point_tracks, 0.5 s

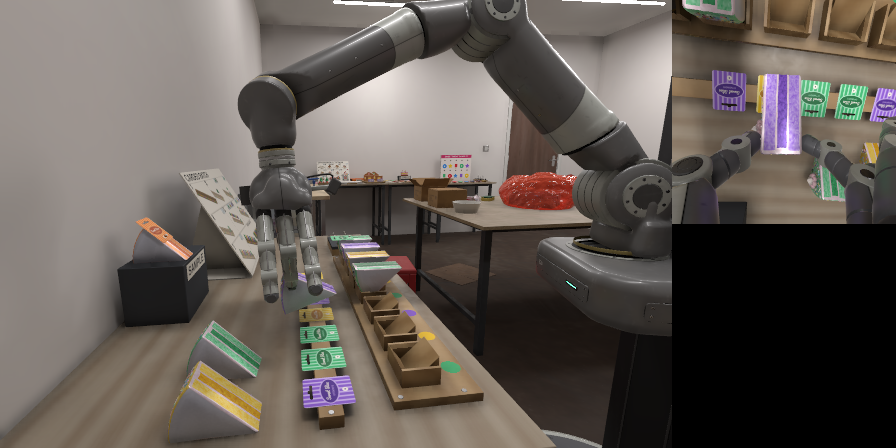R -78 82 566, 10 99 11, 18 9 -98, 42, tips 0 -37 176, 30 112 167, 0 28 178, -30 106 170. Base. Camera 1071, -1 -98 -19
0: (281.0, 200.7, 0.552)
1: (288.3, 267.1, 0.596)
2: (289.8, 275.7, 0.535)
3: (0.000, -0.037, 0.176)
4: (0.030, 0.112, 0.167)
5: (0.000, 0.028, 0.178)
6: (-0.030, 0.106, 0.170)
base: (0.000, 0.000, 0.000)

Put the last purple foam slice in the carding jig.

0: (319.3, 192.4, 0.556)
1: (347.8, 252.0, 0.599)
2: (352.2, 258.0, 0.554)
3: (0.000, -0.034, 0.175)
4: (0.030, 0.114, 0.166)
5: (0.000, 0.024, 0.177)
